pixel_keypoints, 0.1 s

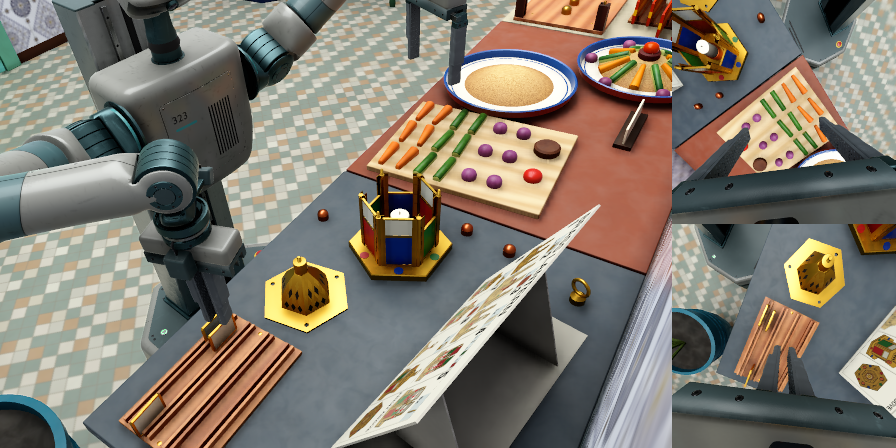R -178 133 851, 9 73 67, 95 14 -28, 14. L 198 -326 1159, 8 74 67, -48 -56 67, 128. Base. Camera 794, -8 -74 -67

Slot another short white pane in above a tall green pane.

R318598474332673478351683474 L598175500 B500500500
